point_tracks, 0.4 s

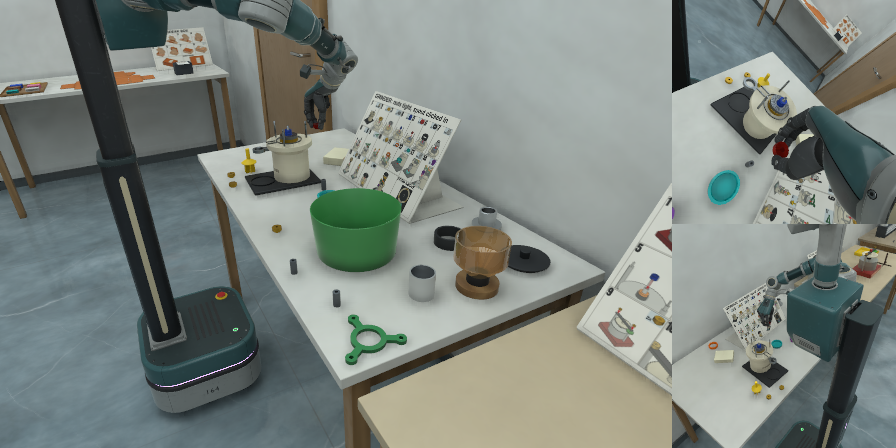R -57 -299 1329, 3 88 47, -60 -36 71, 18, tips 15 29 125, 24 60 126, 6 62 125, -10 42 56, -22 42 51. Base. Camera 1333, -4 -88 -48
0: (313.9, 81.0, 1.272)
1: (319.6, 123.9, 1.315)
2: (312.4, 121.3, 1.342)
3: (0.015, 0.029, 0.125)
4: (0.024, 0.060, 0.126)
5: (0.006, 0.062, 0.125)
6: (-0.010, 0.042, 0.056)
7: (-0.022, 0.042, 0.051)
base: (0.000, 0.000, 0.000)

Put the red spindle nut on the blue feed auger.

0: (304.1, 75.8, 1.295)
1: (310.0, 117.2, 1.347)
2: (303.4, 116.6, 1.356)
3: (0.017, 0.045, 0.120)
4: (0.023, 0.052, 0.123)
5: (0.006, 0.056, 0.122)
6: (-0.011, 0.042, 0.056)
